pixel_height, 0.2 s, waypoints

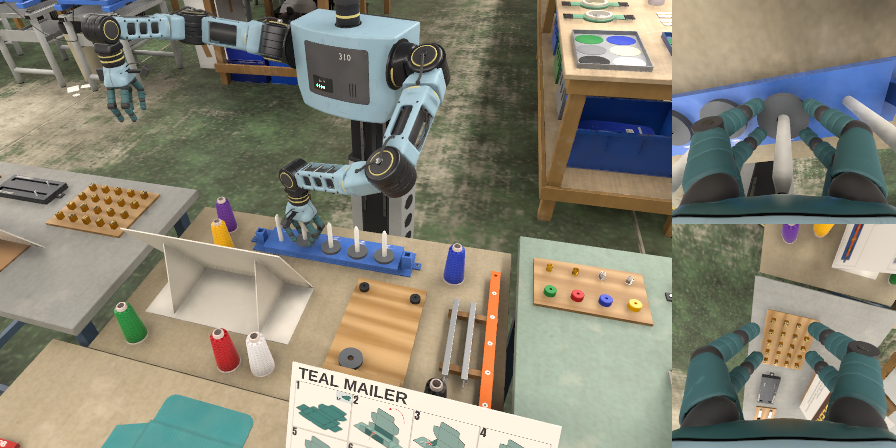R -605 558 1206, 0 100 0, -7 0 -100, 49, tips 19 -33 131, 19 33 131, -19 33 131, -19 -33 131. L -154 914 1048, 1 100 0, -88 1 47, 39, tips 19 27 130, 19 -28 131, -19 -28 131, -19 26 131. Base. Camera 968, -4 64 77, 100 7 0

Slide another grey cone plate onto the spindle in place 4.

R131110410500500500501t500500500i500500500m500500500r500500500 L304238043500500501485t500497499i500505499m500505499r500495499 B500500500
